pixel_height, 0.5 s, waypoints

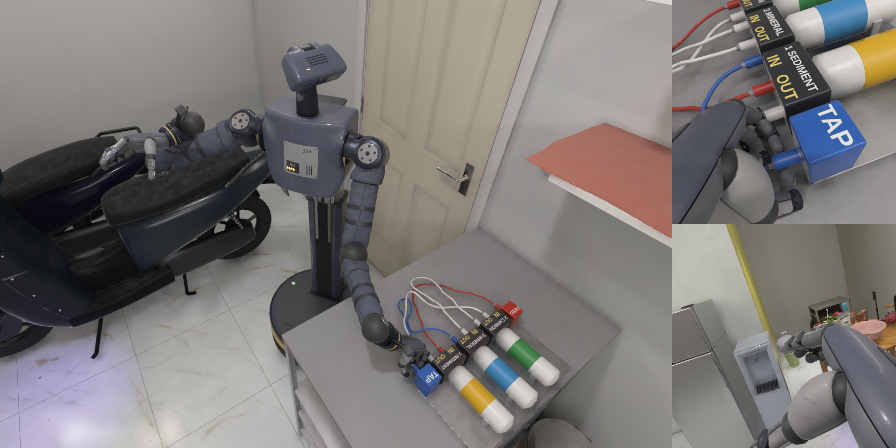R -538 560 822, -16 43 -89, -94 -35 -1, 96, tips 15 -12 123, 21 106 124, 4 106 125, -13 107 122, -28 104 102. L 240 1036 511, 18 90 -40, -81 -9 -58, 9, tips 17 -29 107, 18 -64 108, 6 -44 74, -10 -41 66, -22 -39 60. Camera 1058, 1 67 74, 100 -1 0

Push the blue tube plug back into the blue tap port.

R127168499 L415370022500500500491t503475487i505526486m500500498r500500498l501499498
